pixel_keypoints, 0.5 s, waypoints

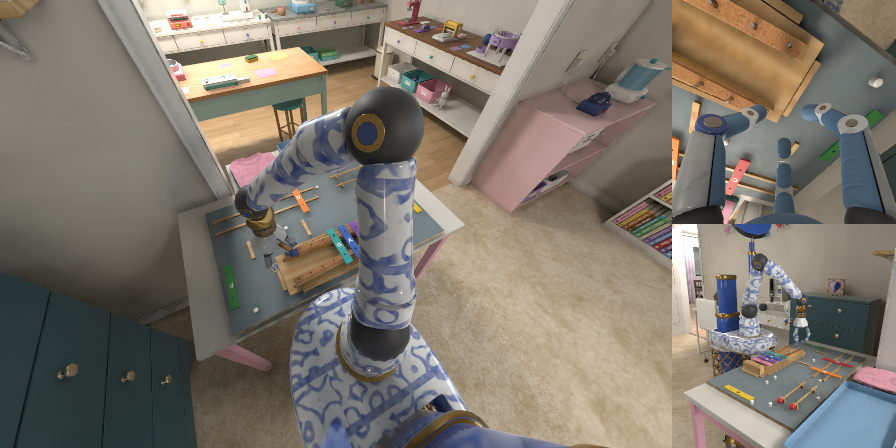R -179 100 699, 1 59 81, -90 35 -25, 46, tips 0 -31 147, 27 16 147, -27 16 147. Base. Camera 720, 0 -60 -80

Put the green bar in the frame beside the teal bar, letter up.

R374547475404569479379583476t500501500i499500500m500500500 B500500500
